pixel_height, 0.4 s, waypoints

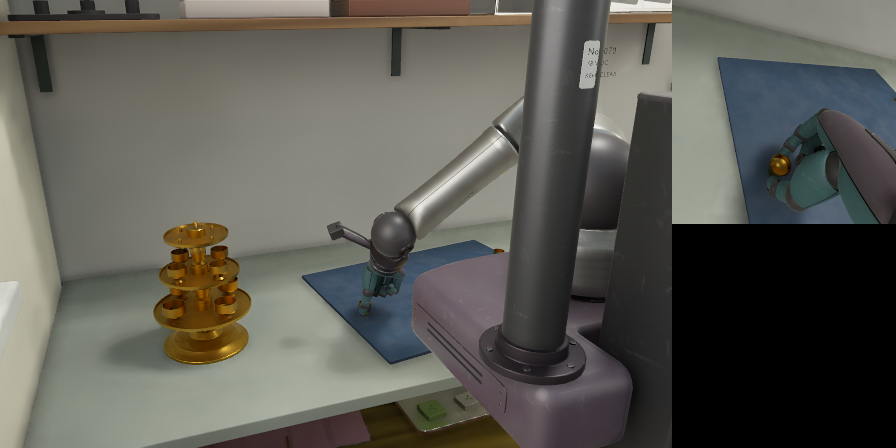R 54 540 1033, -25 97 6, 23 0 97, 13, tips 15 26 124, 15 65 125, 6 43 74, -10 40 66, -22 39 60. Base. Camera 569, 0 34 94, 100 1 0

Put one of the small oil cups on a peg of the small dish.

R365303029500500500487t501511497i502490497m500500495r500500495l501500496 B500500500
